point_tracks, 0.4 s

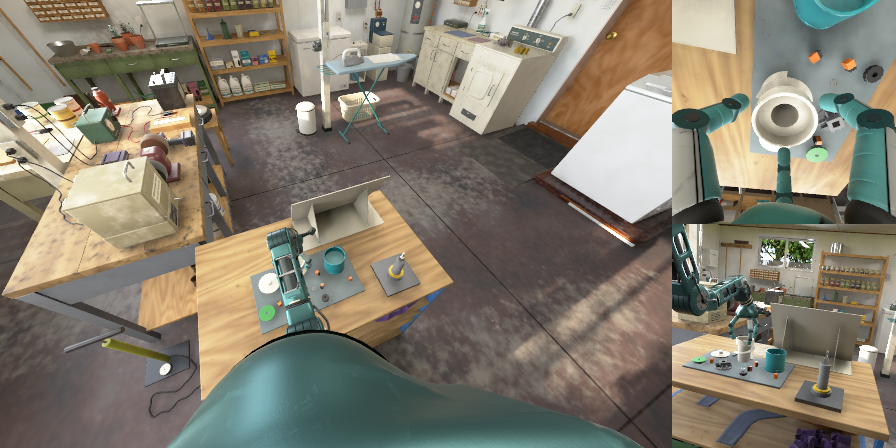R -159 138 851, 0 63 78, 6 78 -63, 92, tips 0 -54 153, 47 27 152, -47 27 152. Base. Camera 1713, 0 -63 -78
0: (288.1, 241.6, 0.758)
1: (294.0, 247.0, 0.886)
2: (292.2, 272.8, 0.816)
3: (0.000, -0.054, 0.153)
4: (0.047, 0.027, 0.152)
5: (-0.047, 0.027, 0.152)
base: (0.000, 0.000, 0.000)

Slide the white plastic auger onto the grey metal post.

0: (288.4, 243.2, 0.763)
1: (294.3, 248.1, 0.892)
2: (292.5, 274.1, 0.822)
3: (0.000, -0.055, 0.153)
5: (-0.047, 0.028, 0.152)
